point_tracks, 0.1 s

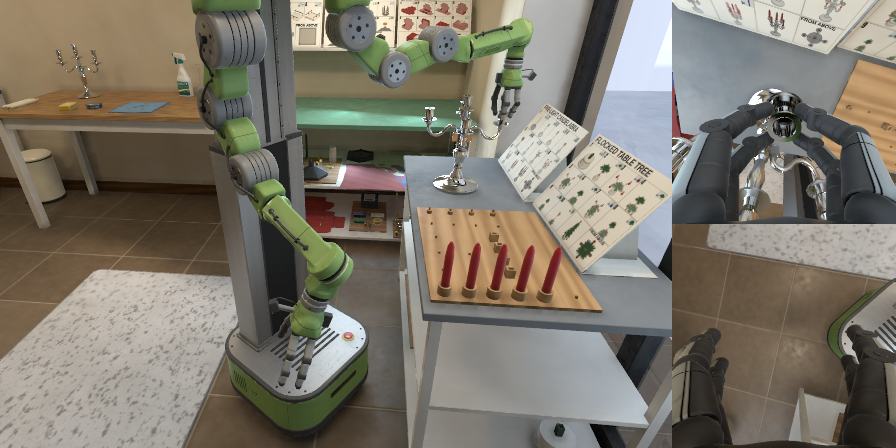R -105 302 920, -37 86 34, -14 -42 90, 126, tips 18 -74 147, 18 74 147, -18 74 147, -18 -74 147. L 591 -394 1428, 0 87 50, 11 49 -86, 21, tips 18 18 146, 18 -18 147, -18 -18 146, -18 18 147. Base. Camera 1379, -1 -87 -49
0: (307.1, 313.9, 0.879)
1: (290.2, 379.8, 0.854)
2: (287.8, 334.1, 0.986)
3: (0.018, -0.074, 0.147)
4: (0.018, 0.074, 0.147)
5: (-0.018, 0.074, 0.147)
6: (-0.018, -0.074, 0.147)
10: (509.3, 76.3, 1.368)
11: (504.7, 113.3, 1.410)
12: (499.3, 110.3, 1.445)
13: (0.018, 0.018, 0.146)
14: (0.018, -0.018, 0.147)
15: (-0.018, -0.018, 0.146)
16: (-0.018, 0.018, 0.147)
base: (0.000, 0.000, 0.000)

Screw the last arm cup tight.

10: (509.7, 76.3, 1.368)
11: (505.6, 113.0, 1.414)
12: (498.8, 110.7, 1.441)
13: (0.018, 0.017, 0.146)
14: (0.018, -0.013, 0.147)
15: (-0.018, -0.014, 0.146)
16: (-0.018, 0.012, 0.147)
